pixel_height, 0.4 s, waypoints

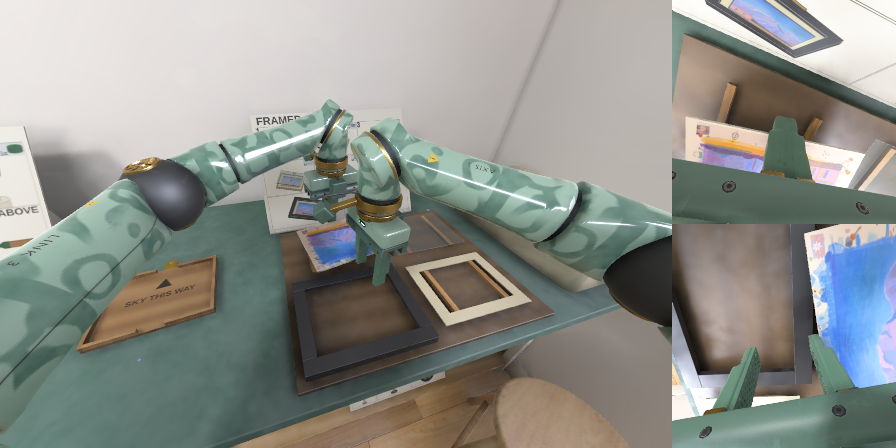R 62 306 292, 0 100 -1, -43 1 90, 50. L -12 304 455, -1 100 3, 90 0 43, 0. Base. Camera 369, 0 58 81, 100 0 0

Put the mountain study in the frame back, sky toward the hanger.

R417268065502457500502 L347229064498458499500 B500500500
